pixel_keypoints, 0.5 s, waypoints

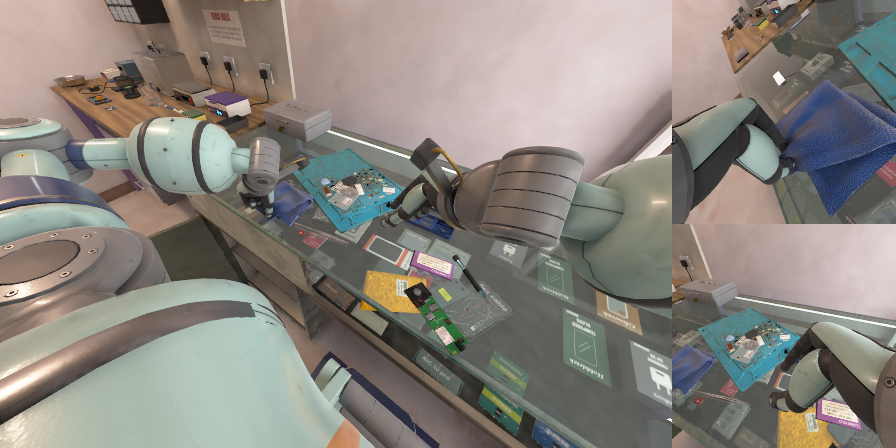R 100 -21 396, -49 39 78, 48 -63 61, 20, tips 15 22 125, 15 72 126, 6 43 74, -10 41 66. L -185 -31 586, 1 70 71, 70 51 -50, 0, tips 16 -36 122, 17 -56 123, 6 -44 69, -10 -40 61. Camera 415, -1 -69 -72

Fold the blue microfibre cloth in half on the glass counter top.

R616424500552490505559472496t500500500i500500500m500500500r500500500 L417424505432486500427478507t499502501i499496502m500500500r500499498
